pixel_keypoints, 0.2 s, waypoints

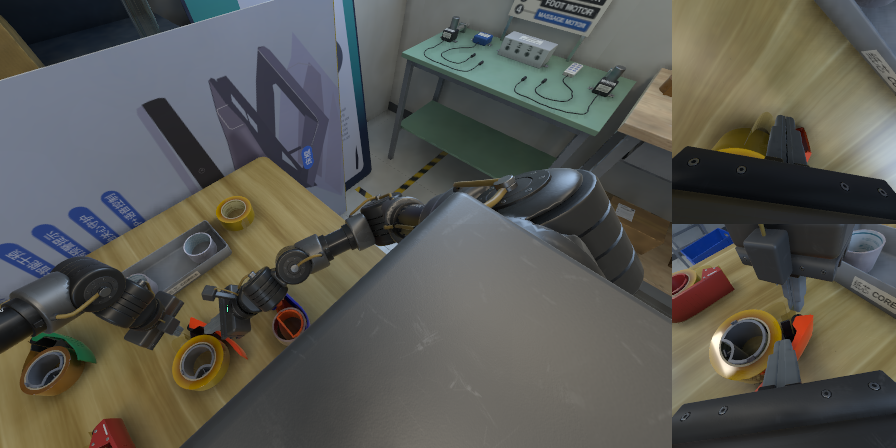R -306 255 658, -74 55 37, -30 -78 55, 0. L -403 268 678, -1 58 82, 32 -77 55, 0. Base. Camera 757, 0 -58 -82

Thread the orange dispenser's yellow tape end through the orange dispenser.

R405623512378663511376647517 L316637500345652500340664500 B500500500
